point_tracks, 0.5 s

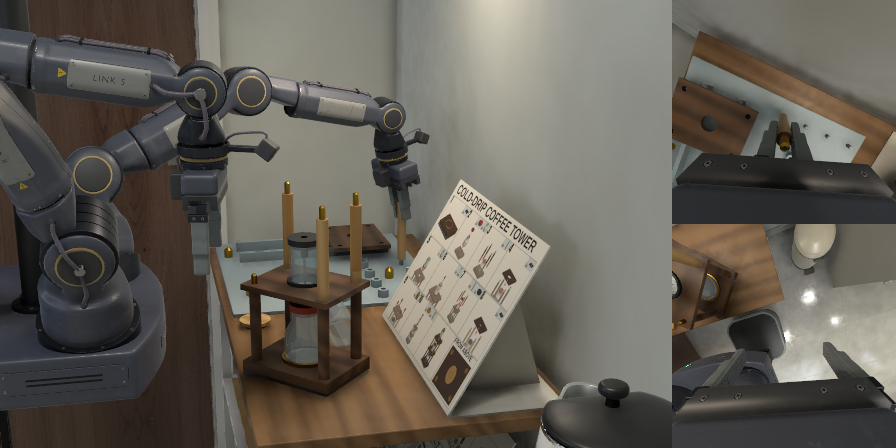R -175 37 1353, 1 96 29, -1 29 -96, 110. L 143 -24 2138, 18 91 38, 52 24 -82, 18. Base. Camera 712, -1 -96 -28
0: (203.4, 164.9, 1.318)
1: (213.4, 236.2, 1.415)
2: (200.5, 265.9, 1.290)
10: (392.3, 160.2, 2.092)
11: (406.3, 213.9, 2.122)
12: (396.2, 209.9, 2.153)
base: (0.000, 0.000, 0.000)

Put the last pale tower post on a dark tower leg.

0: (203.3, 164.9, 1.318)
1: (213.4, 236.1, 1.415)
2: (200.4, 265.8, 1.290)
10: (374.6, 137.5, 2.034)
11: (388.2, 192.8, 2.065)
12: (381.4, 189.8, 2.090)
